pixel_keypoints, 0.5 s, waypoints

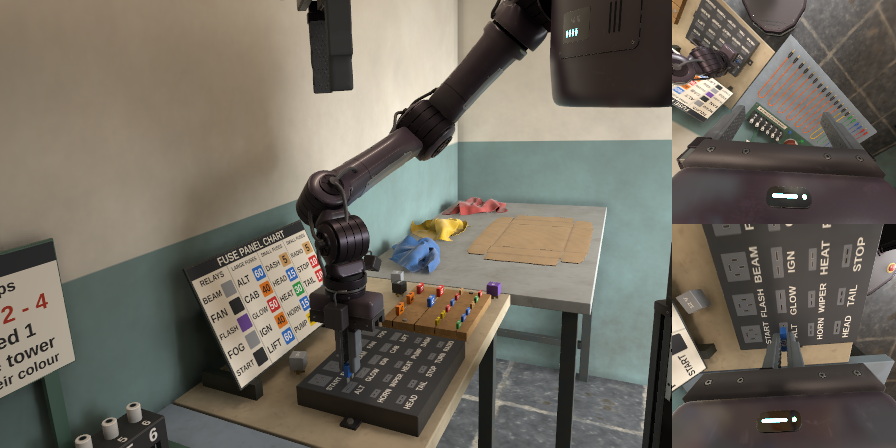R 22 225 847, 6 97 24, 88 6 -47, 8. L -5 -143 515, 6 97 23, 16 22 -96, 110. Base. Camera 498, -5 -97 -24

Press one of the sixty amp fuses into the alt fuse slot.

R508608497506709495517713499 L486112501 B500500500
